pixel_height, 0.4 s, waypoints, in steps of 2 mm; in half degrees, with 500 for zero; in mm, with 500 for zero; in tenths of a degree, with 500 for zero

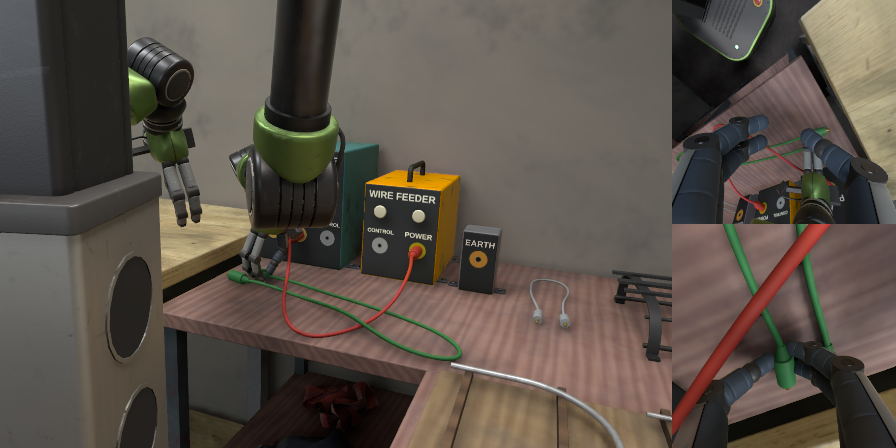R -135 350 1031, -17 98 6, -65 -7 -76, 12, tips 0 -17 144, 12 9 146, -12 15 146. L -243 195 861, 18 98 10, -47 0 88, 33, tips 0 26 145, 12 -24 147, -12 -24 147. Base. Camera 1219, 1 23 97, 100 -4 0

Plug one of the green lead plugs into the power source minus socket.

R260261443500503500488t500539473i500465477m500465480 L183211512500500500501t500500499i500499500m500499500 B500500500
